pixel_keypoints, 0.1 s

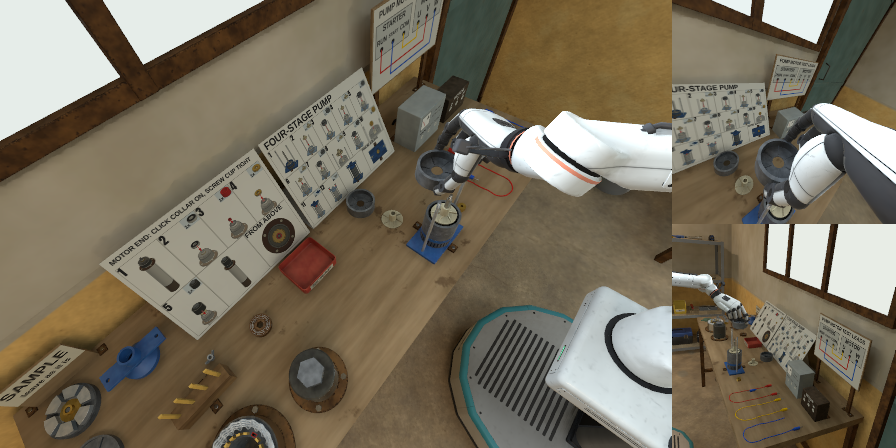R 224 -122 648, -23 35 91, 13 -92 38, 56, tips 22 14 177, 21 119 178, 9 64 89, -15 61 79, -31 59 72. Base. Camera 802, -8 -53 -84

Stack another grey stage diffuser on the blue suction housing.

R660375519621442522621406512t503533495i503468496m500500500r500500500l501500500
